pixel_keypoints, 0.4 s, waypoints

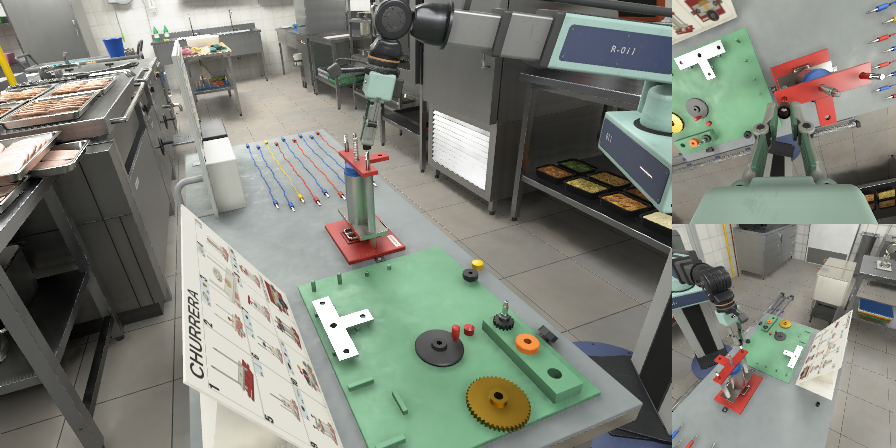R 68 -188 879, -17 87 47, -5 -49 87, 16. Base. Camera 568, -9 -87 -49

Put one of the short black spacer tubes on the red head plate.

R542300514531386521530381505 B500500500
